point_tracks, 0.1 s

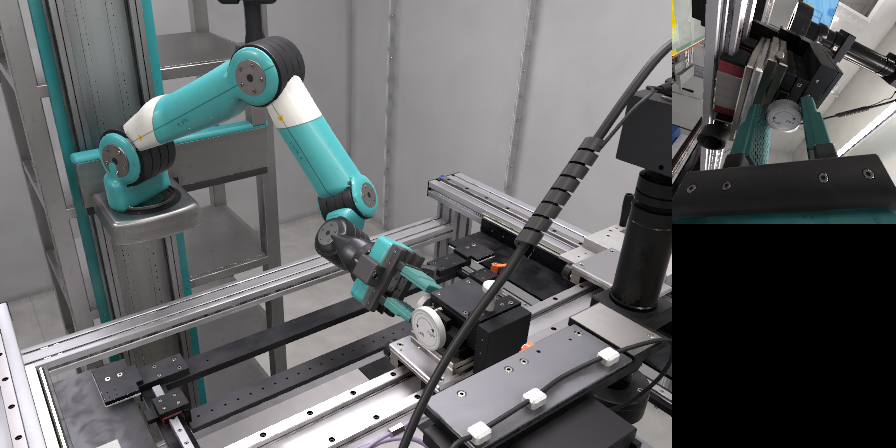R 112 102 793, 54 38 -75, 45 -88 -13, 34. Camera 1726, -1 -89 -46
0: (367.3, 261.5, 0.883)
1: (411.1, 319.0, 0.796)
2: (430.4, 283.3, 0.790)

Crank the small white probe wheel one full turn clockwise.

0: (367.2, 261.9, 0.882)
1: (418.2, 317.0, 0.802)
2: (423.0, 284.9, 0.782)
